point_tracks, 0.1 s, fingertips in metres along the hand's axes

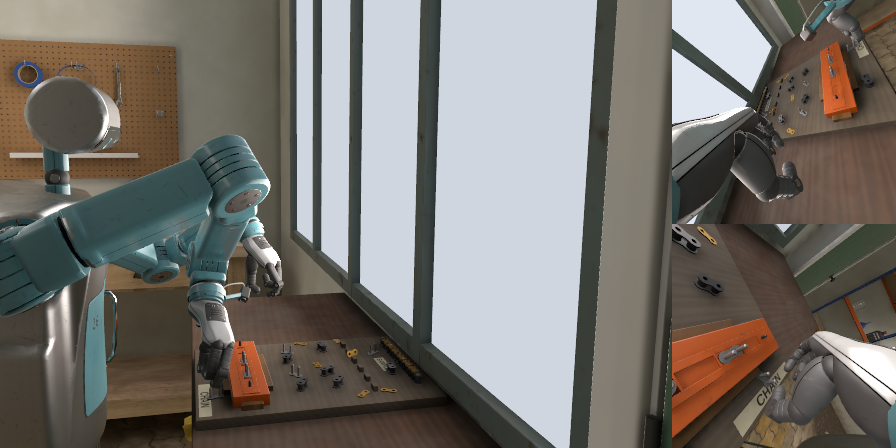R -213 269 999, -21 98 -1, 46 9 -89, 15, tips 17 26 106, 17 68 108, 6 44 74. L -161 163 1341, -1 99 14, -75 -9 65, 15, tips 17 -25 106, 17 -68 108, 6 -43 74. Base. Camera 445, 1 -99 -13
0: (222.1, 314.1, 1.000)
1: (204.4, 381.3, 1.015)
2: (210.0, 388.2, 0.983)
3 thumb: (0.017, 0.026, 0.106)
4 index: (0.017, 0.068, 0.108)
5 middle: (0.006, 0.044, 0.074)
10: (262.5, 243.0, 1.324)
11: (257.7, 294.5, 1.352)
12: (268.3, 297.3, 1.329)
13 thumb: (0.017, -0.025, 0.106)
14 index: (0.017, -0.068, 0.108)
15 middle: (0.006, -0.043, 0.074)
base: (0.000, 0.000, 0.000)

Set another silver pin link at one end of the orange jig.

0: (221.9, 316.8, 1.001)
1: (204.7, 384.5, 1.012)
2: (209.2, 390.1, 0.987)
3 thumb: (0.018, 0.031, 0.106)
4 index: (0.018, 0.063, 0.108)
10: (262.5, 243.0, 1.324)
11: (257.7, 294.6, 1.352)
12: (268.4, 297.3, 1.329)
15 middle: (0.006, -0.043, 0.075)
